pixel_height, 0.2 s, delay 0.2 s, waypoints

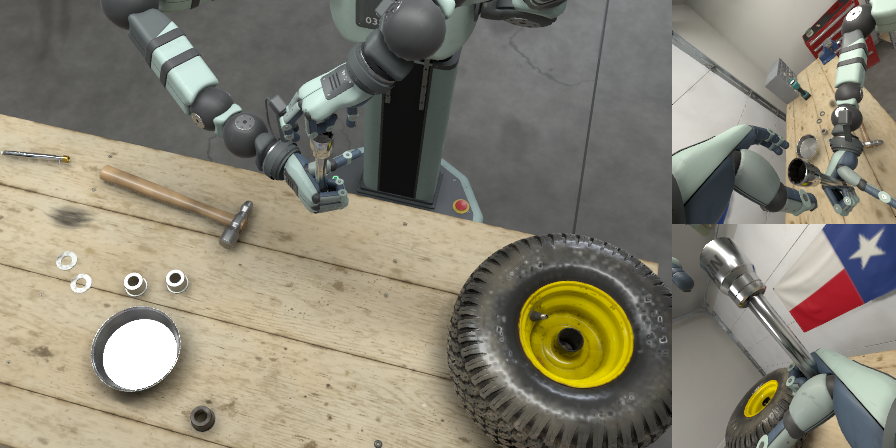R 17 973 596, 100 5 -1, -1 2 -100, 46, tips 6 -25 96, 17 34 55, 5 34 55, -8 29 52. L -34 822 599, -6 100 1, 97 6 23, 62, tips 13 -1 105, 20 -75 105, 5 -77 105, -9 -34 55. Camera 1271, -2 88 48, 100 2 0

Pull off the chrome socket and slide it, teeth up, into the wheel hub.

R359187299500500501501t499499500i500500500m500503495r500504494 L320132433500500501484t500486500i500506500m500509499r500500500
